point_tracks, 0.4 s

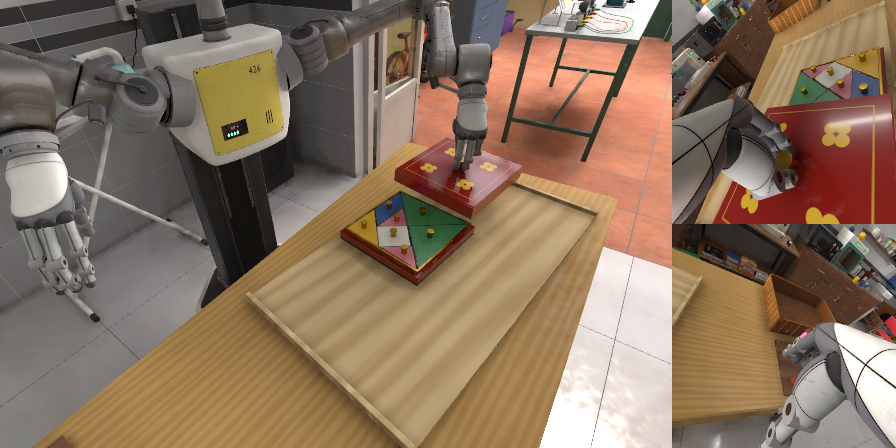R -368 42 561, 5 78 63, 36 58 -74, 104, tips 9 -10 133, 25 112 135, 6 113 135, -11 113 131. L 307 -155 940, 6 77 63, 10 -63 77, 13, tips 16 -35 134, 26 -64 136, 6 -63 135, -11 -45 62. Camera 609, -5 -78 -63
0: (43.2, 182.9, 0.485)
1: (91.1, 226.8, 0.607)
2: (80.5, 279.9, 0.516)
3: (0.009, -0.010, 0.133)
4: (0.025, 0.112, 0.135)
5: (0.006, 0.113, 0.135)
6: (-0.011, 0.113, 0.131)
10: (466.8, 114.4, 0.864)
11: (457.8, 157.3, 0.953)
12: (459.9, 164.1, 0.927)
13: (0.016, -0.035, 0.134)
14: (0.026, -0.064, 0.136)
15: (0.006, -0.063, 0.135)
16: (-0.011, -0.045, 0.062)

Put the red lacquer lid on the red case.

0: (43.2, 183.6, 0.485)
1: (91.2, 227.3, 0.606)
2: (80.8, 280.6, 0.515)
5: (0.007, 0.113, 0.135)
10: (441.6, 127.6, 0.802)
11: (435.0, 173.3, 0.887)
12: (435.9, 178.0, 0.872)
13: (0.016, -0.044, 0.131)
14: (0.025, -0.058, 0.134)
15: (0.006, -0.059, 0.133)
16: (-0.011, -0.046, 0.060)
